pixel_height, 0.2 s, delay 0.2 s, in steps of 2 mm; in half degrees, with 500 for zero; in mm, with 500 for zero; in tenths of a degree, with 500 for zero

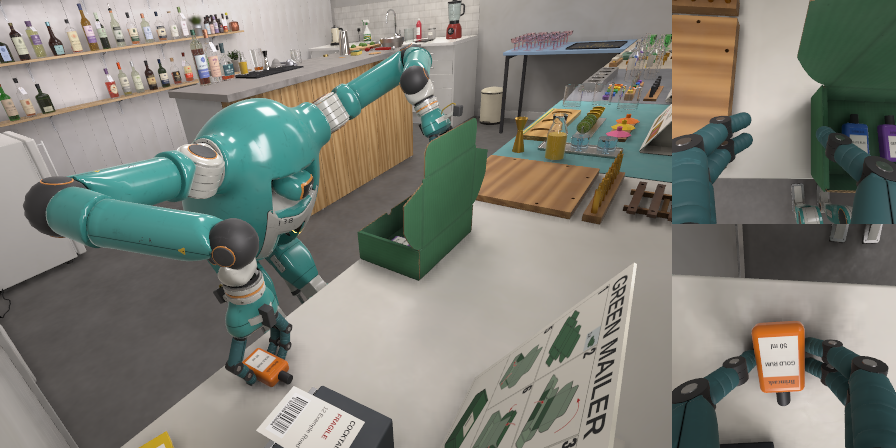R -176 508 485, 0 100 0, 57 0 82, 44, tips 0 -34 145, 12 26 146, -12 26 147. L 265 380 981, 36 87 -34, -67 -1 -74, 65, tips 0 41 145, 12 -41 147, -12 -40 147. Base. Camera 1326, -5 47 88, 99 11 0

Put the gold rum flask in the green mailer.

R260345427500500500485t500509498i500493498m500494499 L453163473500500500501t500500500i500500500m500500500 B500500500
